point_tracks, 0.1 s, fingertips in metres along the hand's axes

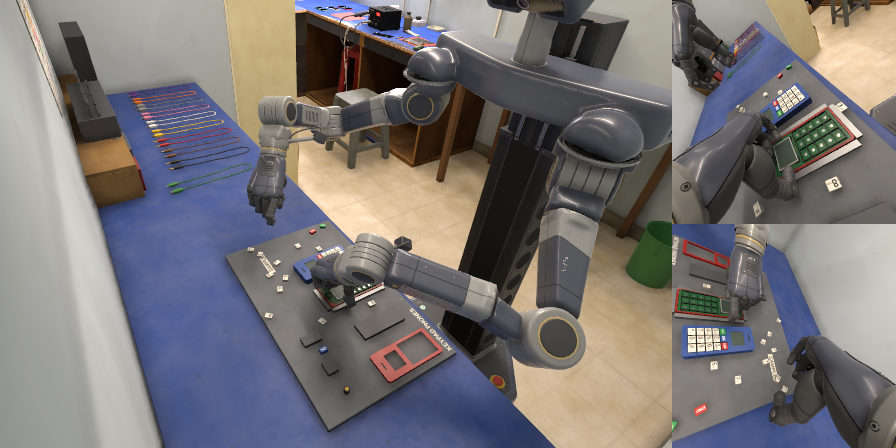R -139 -17 939, -4 79 61, -14 60 -79, 28, tips 16 17 107, 16 77 108, 6 44 74, -10 40 66, -22 39 60. L 5 149 880, -1 77 64, 53 55 -64, 27, tips 16 -18 107, 16 -75 108, 6 -45 62, -10 -43 56, -22 -42 50. Base. Camera 673, 4 -79 -61
0: (272.4, 170.7, 0.865)
1: (277.8, 209.7, 0.958)
2: (272.5, 222.0, 0.920)
3 thumb: (0.016, 0.017, 0.107)
4 index: (0.016, 0.077, 0.108)
5 middle: (0.006, 0.044, 0.074)
6 ring: (-0.010, 0.040, 0.066)
7 little: (-0.022, 0.039, 0.060)
10: (338.3, 251.7, 0.803)
11: (343.1, 298.9, 0.865)
12: (331.5, 284.8, 0.895)
13 thumb: (0.016, -0.018, 0.107)
14 index: (0.016, -0.075, 0.108)
15 middle: (0.006, -0.045, 0.062)
16 ring: (-0.010, -0.043, 0.056)
17 little: (-0.022, -0.042, 0.050)
base: (0.000, 0.000, 0.000)

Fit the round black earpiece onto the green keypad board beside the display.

0: (272.5, 170.7, 0.865)
1: (277.8, 209.6, 0.958)
2: (272.5, 221.9, 0.920)
3 thumb: (0.016, 0.017, 0.106)
4 index: (0.016, 0.077, 0.107)
7 little: (-0.021, 0.039, 0.060)
10: (338.5, 250.6, 0.802)
11: (343.2, 298.0, 0.863)
12: (331.6, 283.8, 0.894)
13 thumb: (0.016, -0.017, 0.107)
15 middle: (0.006, -0.044, 0.068)
16 ring: (-0.010, -0.041, 0.062)
17 little: (-0.021, -0.040, 0.055)
